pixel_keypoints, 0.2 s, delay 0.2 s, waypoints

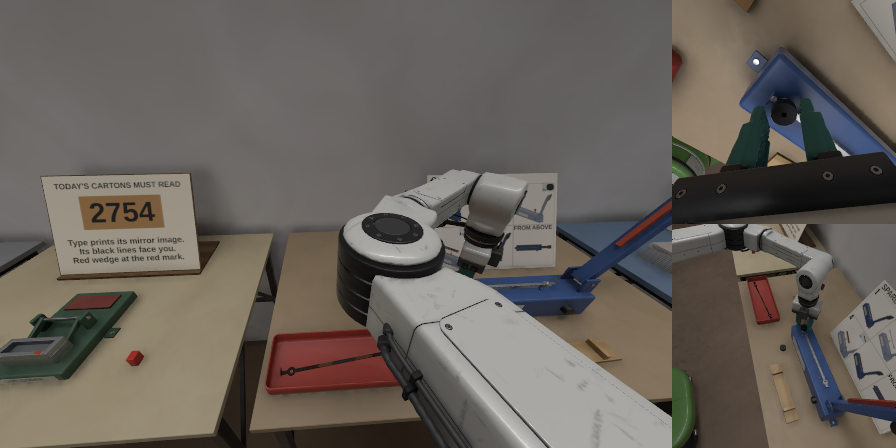R 304 136 540, 0 84 55, 57 -45 69, 34. Base. Camera 514, 0 -84 -54

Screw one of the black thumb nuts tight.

R641523501628594499620572503 B500501500
